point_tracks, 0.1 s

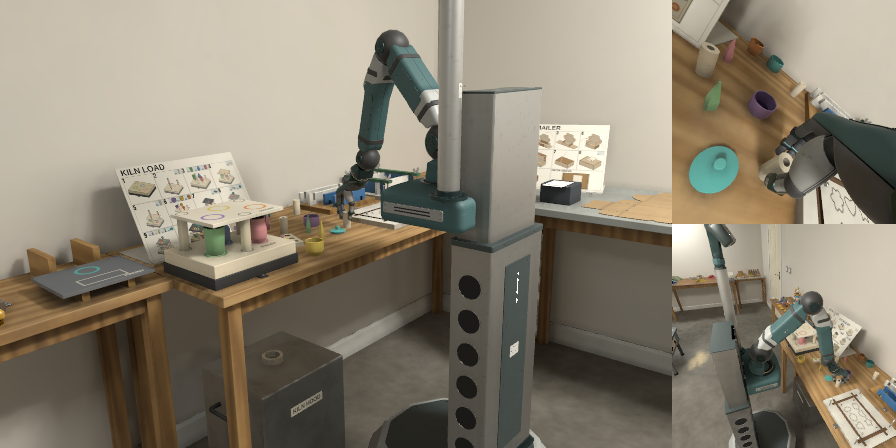R 34 -30 2008, 3 97 25, -54 -20 82, 29, tips 16 23 124, 21 67 126, 4 68 125. Base. Camera 1326, -3 -97 -25
0: (344.1, 179.6, 1.977)
1: (349.0, 215.5, 1.988)
2: (341.1, 212.8, 2.028)
3: (0.016, 0.023, 0.124)
4: (0.021, 0.067, 0.126)
5: (0.004, 0.068, 0.125)
base: (0.000, 0.000, 0.000)

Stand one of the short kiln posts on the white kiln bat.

0: (344.2, 179.6, 1.977)
1: (348.4, 215.3, 1.991)
2: (341.7, 213.0, 2.025)
3: (0.016, 0.026, 0.124)
4: (0.021, 0.061, 0.126)
5: (0.004, 0.063, 0.125)
